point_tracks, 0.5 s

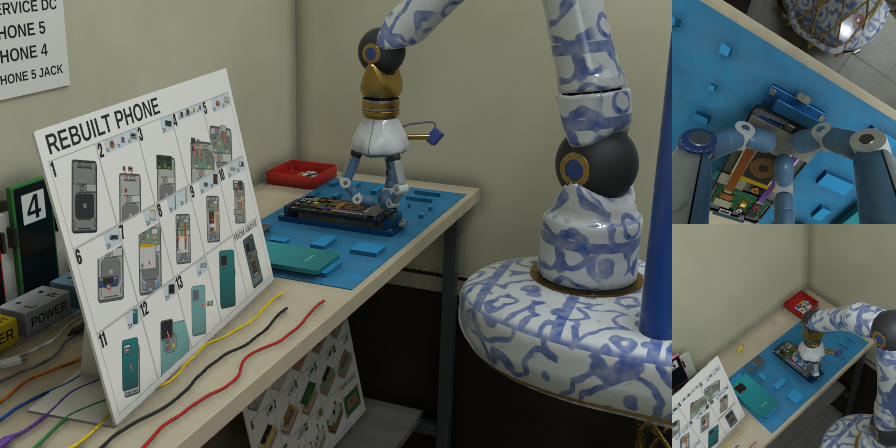R 71 -30 1512, 0 95 31, -43 27 -86, 16, tips 0 -17 133, 13 8 132, -14 8 132. Base. Camera 477, 0 -95 -31
0: (379.3, 133.0, 1.476)
1: (382.4, 202.2, 1.528)
2: (373.8, 207.8, 1.497)
3: (0.000, -0.017, 0.133)
4: (0.013, 0.008, 0.132)
5: (-0.014, 0.008, 0.132)
base: (0.000, 0.000, 0.000)

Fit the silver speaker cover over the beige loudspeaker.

0: (379.1, 135.8, 1.478)
1: (381.0, 205.6, 1.525)
2: (375.1, 209.5, 1.504)
3: (0.000, -0.013, 0.130)
4: (0.009, 0.005, 0.131)
5: (-0.009, 0.005, 0.130)
